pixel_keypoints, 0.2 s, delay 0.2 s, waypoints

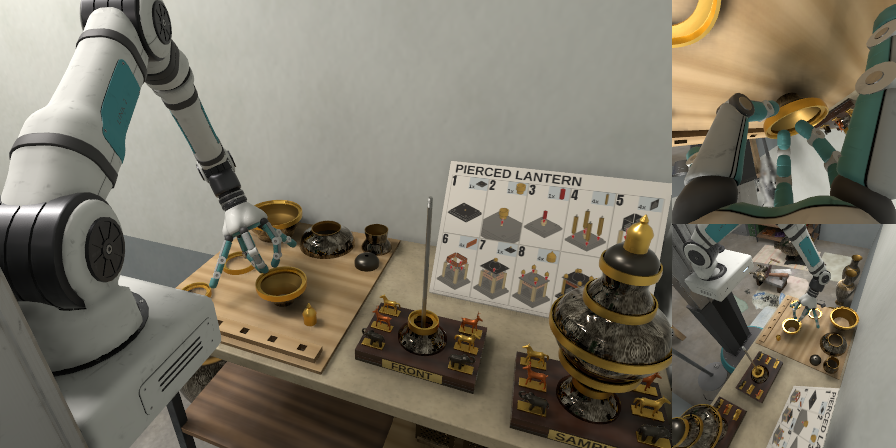R -162 95 1024, 43 90 4, 55 -23 -80, 30, tips 0 -23 146, 112 -36 129, 13 19 146, -13 18 147, -113 -36 129. Base. Camera 641, -5 -88 -48

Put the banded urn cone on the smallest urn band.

R408505506427578508437573503t500500500i500500500m500500500r500500500l500500500 B500500500
